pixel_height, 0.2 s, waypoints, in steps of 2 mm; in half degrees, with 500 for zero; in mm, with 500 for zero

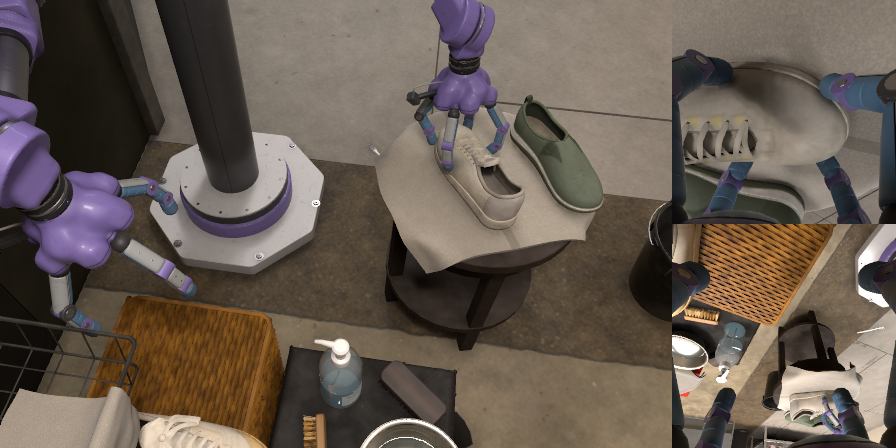R -291 717 418, 20 98 10, 43 -18 88, 175, tips 0 -97 179, 97 0 179, 0 97 179, -97 0 179. L 256 969 861, 8 97 -21, -91 16 38, 104, tips 0 58 178, 75 0 179, -2 -65 178, -63 0 178. Camera 1517, -1 83 56, 100 1 0

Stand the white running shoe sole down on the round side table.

R130263400500500500501t500501500i500500500m500500500r500500500 L458143270499498499485t499473491i464493494m503542487r543503486
